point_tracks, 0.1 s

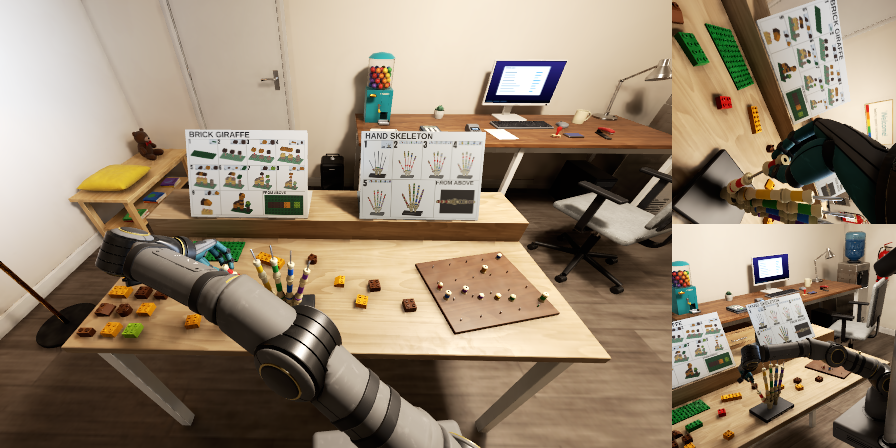R -254 105 601, 42 68 59, 3 -67 75, 5, tips 12 30 105, 20 47 105, 5 48 105. Base. Camera 1415, 0 -79 -62
0: (184.9, 234.2, 0.529)
1: (222.8, 272.9, 0.591)
2: (226.6, 264.2, 0.610)
3: (0.012, 0.030, 0.105)
4: (0.020, 0.047, 0.105)
5: (0.005, 0.048, 0.105)
base: (0.000, 0.000, 0.000)

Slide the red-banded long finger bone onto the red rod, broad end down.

0: (190.4, 239.0, 0.539)
1: (227.9, 275.6, 0.602)
2: (230.8, 268.8, 0.617)
3: (0.012, 0.035, 0.102)
4: (0.019, 0.045, 0.104)
5: (0.005, 0.044, 0.103)
